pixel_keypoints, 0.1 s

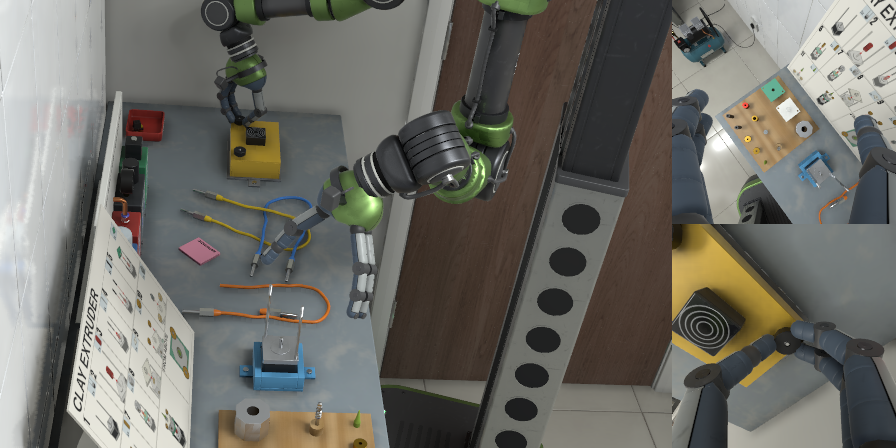R -198 -222 2273, -15 76 63, -81 -46 36, 13, tips 0 -15 144, 12 15 145, -12 16 146. L -29 73 1421, -43 89 12, -79 -44 43, 126, tips 0 75 145, 12 -74 147, -12 -74 147. Base. Camera 1281, 12 -79 -60

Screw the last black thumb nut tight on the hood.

R408266499405343499403335500t500531482i500476488m500473487 L516459500434543500521622500 B500500500
